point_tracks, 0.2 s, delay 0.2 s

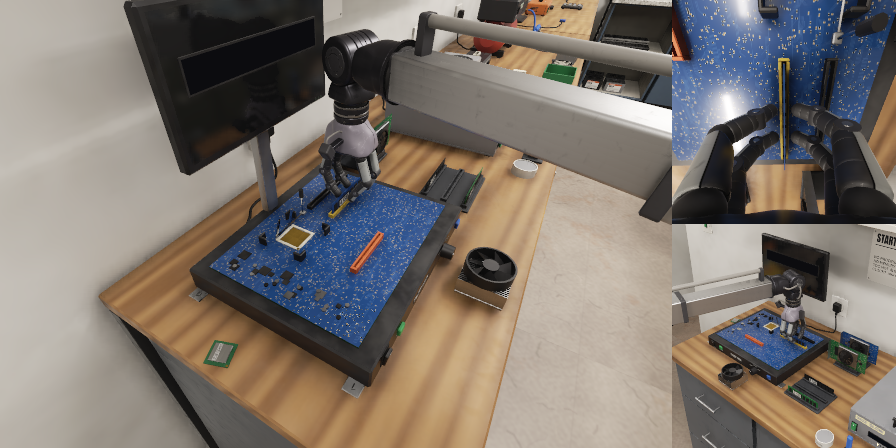R 27 -70 698, 1 75 66, -86 -33 38, 15, tips 19 -14 146, 18 17 146, -18 16 146, -18 -14 146. Camera 476, -1 -76 -65
0: (349.7, 132.5, 0.618)
1: (356.4, 190.3, 0.691)
2: (341.1, 185.2, 0.705)
3: (0.019, -0.014, 0.146)
4: (0.018, 0.017, 0.146)
5: (-0.018, 0.016, 0.146)
6: (-0.018, -0.014, 0.146)

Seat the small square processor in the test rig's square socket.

0: (349.8, 128.8, 0.614)
1: (357.4, 187.7, 0.686)
2: (340.2, 182.1, 0.701)
3: (0.019, -0.017, 0.147)
5: (-0.018, 0.017, 0.146)
6: (-0.018, -0.017, 0.147)
